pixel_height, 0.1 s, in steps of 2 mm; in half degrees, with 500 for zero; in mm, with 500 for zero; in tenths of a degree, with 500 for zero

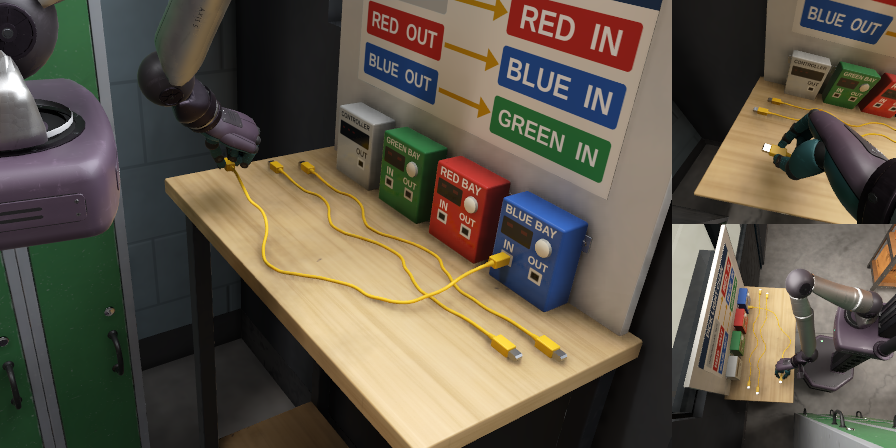R -157 463 1046, -17 90 39, 92 0 40, 2, tips 15 35 124, 17 59 125, 6 44 64, -9 41 58, -21 40 52. Base. Camera 1413, 3 48 88, 100 -5 0

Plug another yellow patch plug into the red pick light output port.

R249158485500525500498t506530486i504471486m500501498r499501499l500500500
